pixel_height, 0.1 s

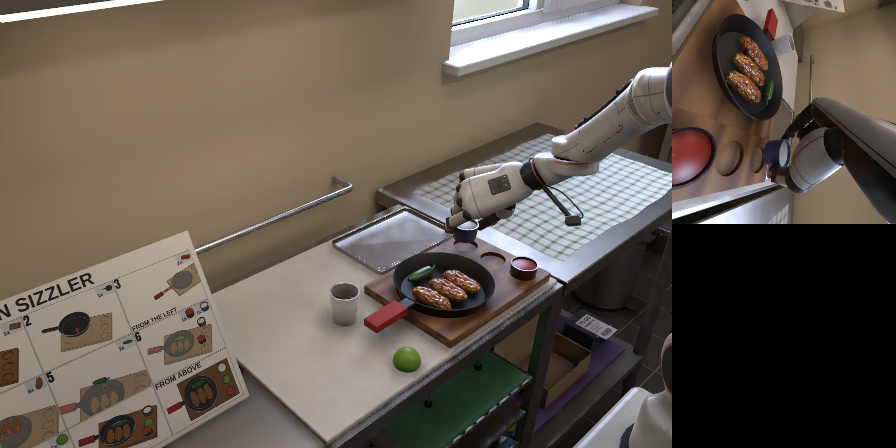R 291 701 1202, -15 79 59, -97 0 -24, 29, tips 22 33 176, 22 101 178, 9 64 89, -14 60 80, -31 59 72. Base. Camera 798, 0 50 87, 100 0 0

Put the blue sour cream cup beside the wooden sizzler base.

R468228081502504500485t502530492i504470492m500500500r500500500l501500500 B500500500
